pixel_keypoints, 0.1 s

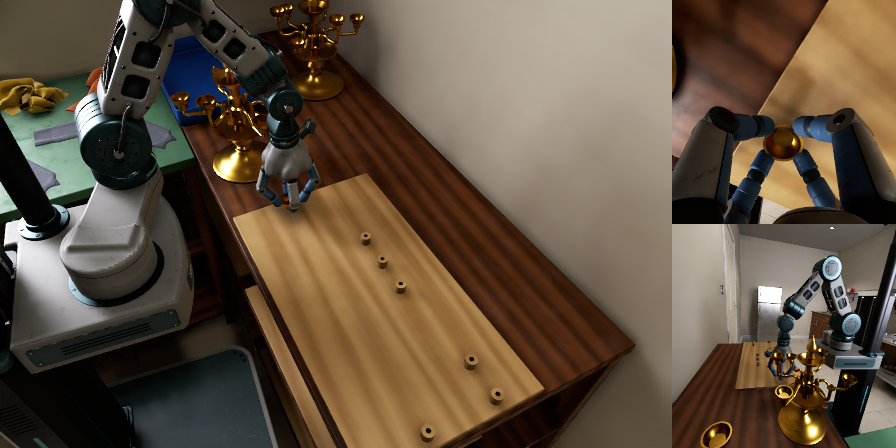R -103 -59 1169, 1 69 72, 25 70 -67, 37, tips 0 -28 157, 27 0 157, 0 28 157, -29 0 157. Base. Camera 853, -1 -69 -72

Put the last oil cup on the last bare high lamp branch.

R449379479452435476454453485t500531482i455500468m500457470r546500469 B500500500
